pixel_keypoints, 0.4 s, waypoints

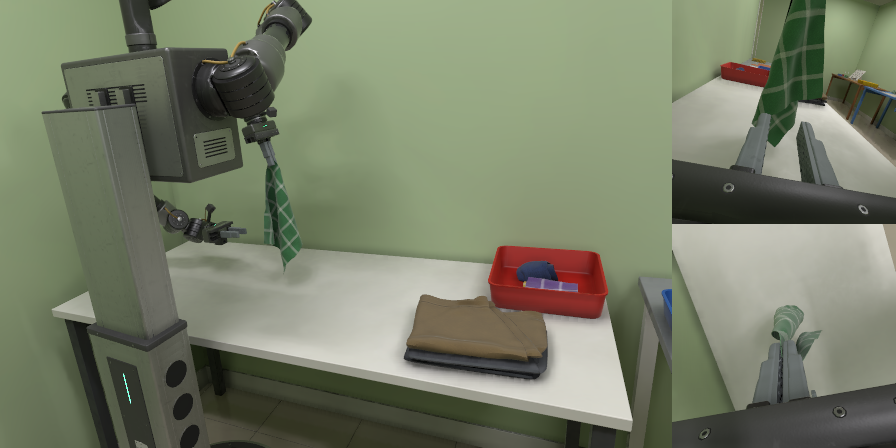R -197 -191 1431, 34 93 13, -51 30 -81, 2. L -329 30 1589, 87 3 -50, -48 30 -82, 28. Base. Camera 636, -8 -95 -30

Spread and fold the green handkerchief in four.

R425349509438405501435406508 L377513486401516492409509494 B500500500
